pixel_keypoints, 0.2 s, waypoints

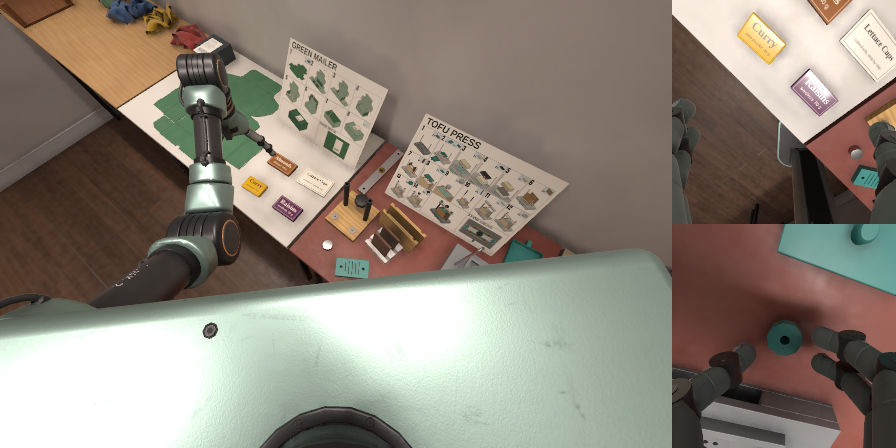R 337 255 750, 0 39 92, -95 -28 12, 42, tips 0 -30 145, 12 28 146, -12 29 146. L -253 -193 700, 0 40 92, 99 -10 4, 126, tips 0 75 145, 12 -74 147, -12 -74 147. Base. Camera 832, 0 -39 -92

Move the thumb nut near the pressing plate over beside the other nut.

R631621500623633499600622500t500500500i500500500m500500500 L391345500435391500382398500 B500500500
